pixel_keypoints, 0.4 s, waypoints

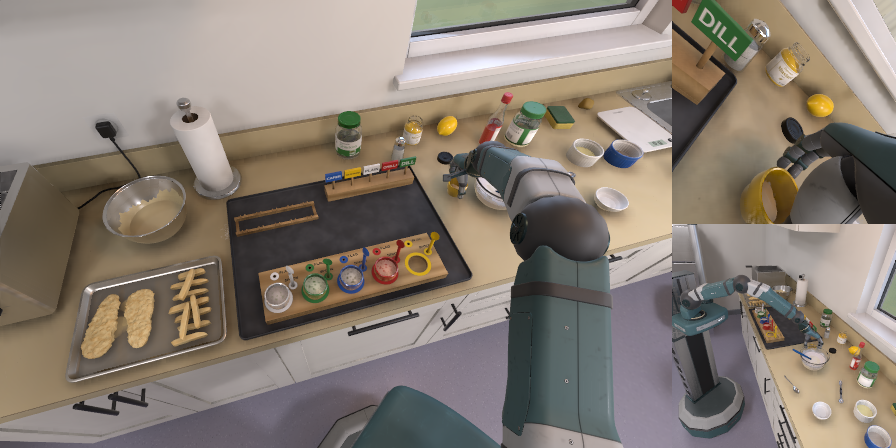R 361 -119 944, 14 58 81, 3 -82 58, 68, tips 15 5 124, 24 88 125, 6 88 125. Base. Head 40 55. Camera 738, 0 -58 -82

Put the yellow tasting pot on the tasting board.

R627393500623454503617425497t500505500i500494500m500495500 B500500500
